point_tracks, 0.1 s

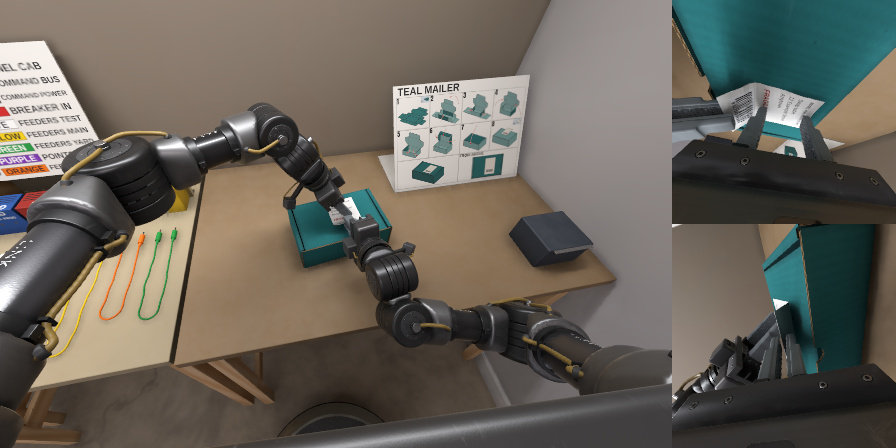R 32 -3 663, -32 -46 83, 11 85 52, 9. L 18 -48 716, 47 42 77, -33 -73 60, 47. Base. Camera 611, 0 -64 -77
0: (369.2, 248.7, 0.564)
1: (347.8, 216.6, 0.656)
2: (348.8, 226.7, 0.671)
10: (317.8, 179.0, 0.623)
11: (337.7, 195.5, 0.736)
12: (346.6, 213.5, 0.696)
base: (0.000, 0.000, 0.000)

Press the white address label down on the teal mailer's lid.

0: (380.8, 251.1, 0.562)
1: (352.3, 218.4, 0.648)
2: (354.1, 231.5, 0.668)
10: (318.2, 179.9, 0.627)
11: (337.9, 196.5, 0.739)
12: (346.8, 214.4, 0.699)
